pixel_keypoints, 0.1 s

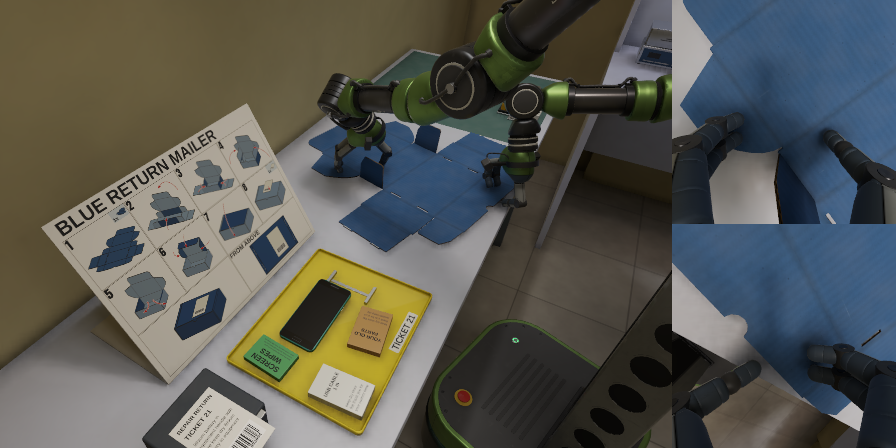R 386 -68 1079, -9 58 81, -26 -80 55, 44, tips 0 -31 129, 12 30 130, -12 30 131. L 63 -151 1148, -6 53 85, 100 -3 9, 87, tips 0 52 145, 12 -51 147, -12 -53 146. Base. Camera 667, 1 -75 -66

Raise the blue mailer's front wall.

R675403508662473506649438509t500500501i500501500m500500500 L531370506544419504506419505t500500501i500500500m500502501
